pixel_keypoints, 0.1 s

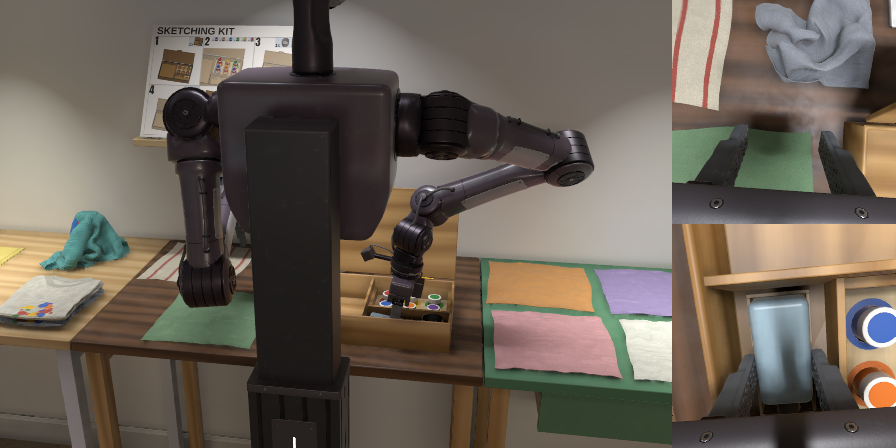R 128 215 1579, -16 91 38, 19 -35 92, 45. L -192 43 1740, 9 75 65, 97 7 -21, 60. Base. Camera 814, -1 -93 -36

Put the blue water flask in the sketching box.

R563572501555655502557636499 L413468500 B500500500
